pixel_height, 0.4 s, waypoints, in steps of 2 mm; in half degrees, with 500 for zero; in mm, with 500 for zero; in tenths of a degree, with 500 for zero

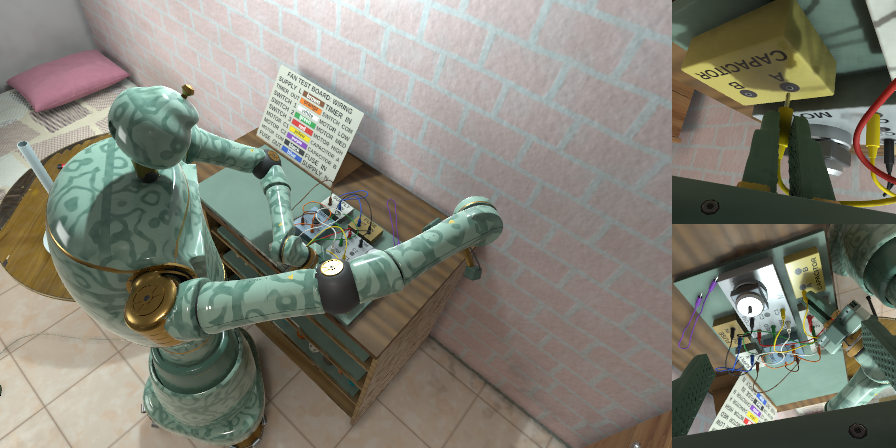R 248 771 557, -27 92 28, -73 0 -68, 110. L 83 1058 669, 71 70 7, -9 -1 100, 9. Base. Camera 1948, 6 77 63, 100 -7 0

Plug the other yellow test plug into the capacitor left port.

R419253588 L337278440500500500491 B500500500
